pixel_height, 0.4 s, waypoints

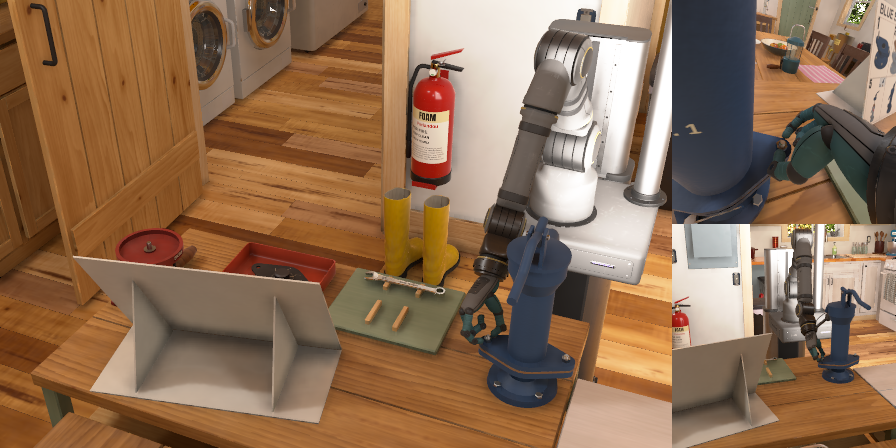R 248 960 1137, 26 85 -45, -89 3 -46, 10, tips 13 23 90, 15 56 92, 6 37 56. Base. Camera 1035, -1 53 85, 100 2 0

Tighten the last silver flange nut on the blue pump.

R487340075507454513501t502499500i499501500m500500505 B500500500
